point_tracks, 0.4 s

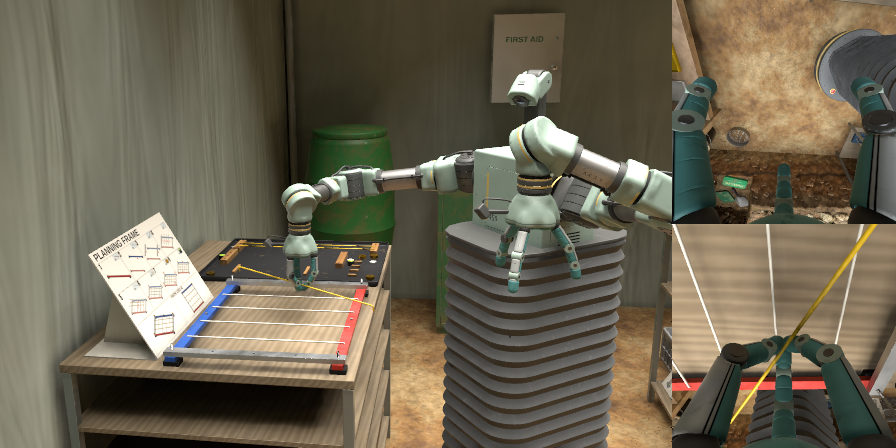R -96 169 1904, 1 97 25, 64 -19 74, 0, tips 0 -7 146, 6 3 146, -6 3 146. L 354 88 1267, 2 97 26, -43 -22 87, 142, tips 0 82 147, 71 -41 147, -71 -41 147. Base. Camera 743, -2 -97 -26
0: (299.0, 242.5, 1.875)
1: (297.4, 285.5, 1.897)
2: (302.4, 283.6, 1.912)
3: (0.000, -0.007, 0.146)
4: (0.006, 0.003, 0.146)
5: (-0.006, 0.003, 0.146)
10: (532.0, 207.5, 1.236)
11: (500.2, 259.3, 1.337)
12: (560.3, 284.7, 1.196)
13: (0.000, 0.082, 0.147)
14: (0.071, -0.041, 0.147)
15: (-0.071, -0.041, 0.147)
base: (0.000, 0.000, 0.000)

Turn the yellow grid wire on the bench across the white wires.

0: (307.2, 245.3, 1.837)
1: (303.7, 288.7, 1.862)
2: (310.8, 288.0, 1.868)
3: (0.000, -0.002, 0.144)
4: (-0.002, -0.001, 0.143)
5: (0.002, 0.000, 0.142)
